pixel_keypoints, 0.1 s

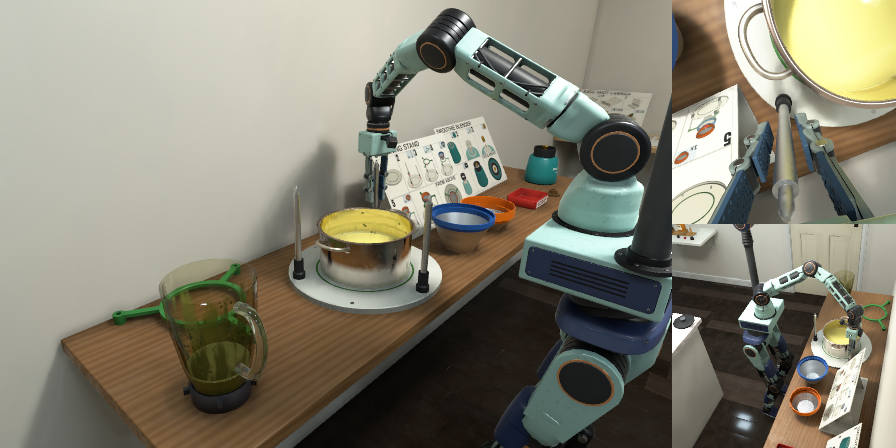R 115 -89 1332, -1 93 37, -79 22 -58, 31. Base. Camera 564, 0 -93 -37

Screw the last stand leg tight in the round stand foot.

R540392500540449505536457494 B500500500
